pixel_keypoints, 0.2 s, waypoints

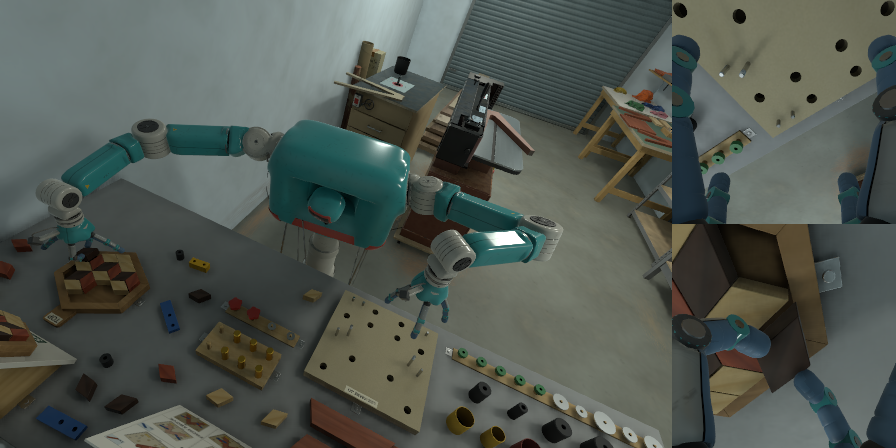R -735 82 963, -20 72 66, -12 -69 72, 27, tips 0 -21 112, 98 0 106, 0 19 112, -98 0 107. L 201 213 819, -19 73 66, -95 -31 6, 126, tips 0 73 123, 73 0 123, 0 -73 123, -73 0 123. Base. Camera 893, 19 -73 -66

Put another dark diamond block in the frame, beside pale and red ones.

R238499502249548507254537497t500511492i500500500m500483489r500500500 L597581500 B500500500
